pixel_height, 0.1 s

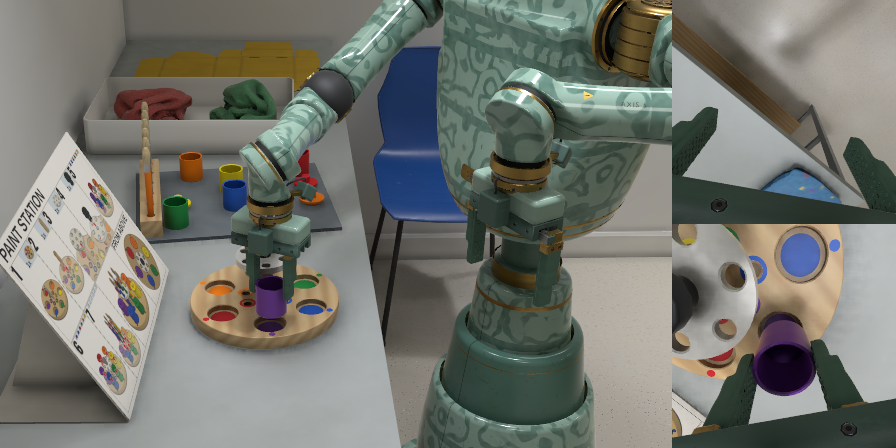R -88 750 1278, -1 100 -1, 92 0 -40, 46. L 216 571 1013, -1 100 0, 54 0 -84, 110. Base. Camera 843, 1 45 89, 100 -1 0

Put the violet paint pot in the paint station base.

R270288089499501500495 L506272272 B500500500
